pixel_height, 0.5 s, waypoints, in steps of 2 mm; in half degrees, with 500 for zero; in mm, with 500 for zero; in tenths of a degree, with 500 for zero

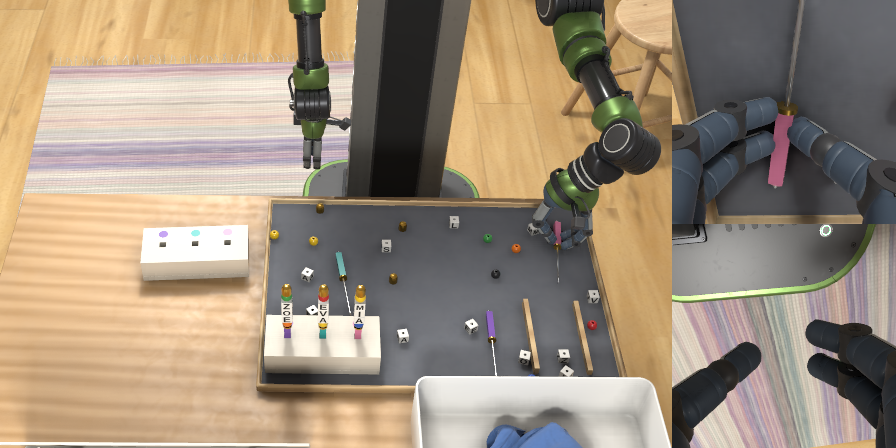R -19 1554 1673, -1 100 0, -5 0 -100, 27, tips 0 -23 145, 12 22 147, -12 22 147. L 421 1256 1154, 0 100 0, -99 0 10, 5, tips 0 11 145, 12 -12 146, -12 -12 146. Base. Camera 2102, 2 73 68, 100 -2 0

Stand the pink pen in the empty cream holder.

R312156274500500500499t500500500i500500500m500500500 L558228434495503503495t500488495i500510496m500509496
